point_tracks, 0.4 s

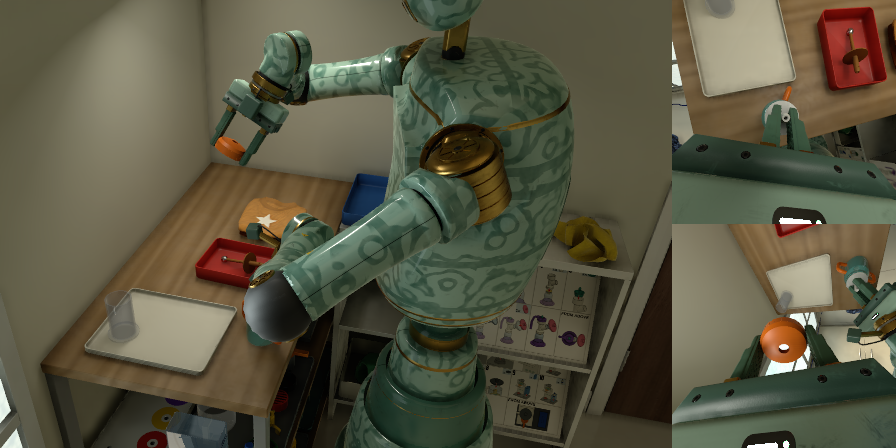R -200 -142 1213, -54 80 25, 82 57 -5, 56. L -147 135 1257, -47 52 71, 60 -40 69, 10. Base. Camera 909, 5 -84 -53
0: (262.0, 94.4, 1.183)
1: (213.4, 137.0, 1.215)
2: (246.1, 159.6, 1.211)
10: (285.7, 262.4, 1.172)
11: (265.5, 288.0, 1.268)
12: (255.1, 295.2, 1.247)
base: (0.000, 0.000, 0.000)

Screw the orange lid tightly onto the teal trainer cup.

0: (262.0, 94.4, 1.183)
1: (216.8, 139.4, 1.215)
2: (242.7, 157.3, 1.212)
10: (285.5, 262.7, 1.172)
11: (270.3, 284.5, 1.278)
12: (249.6, 299.1, 1.237)
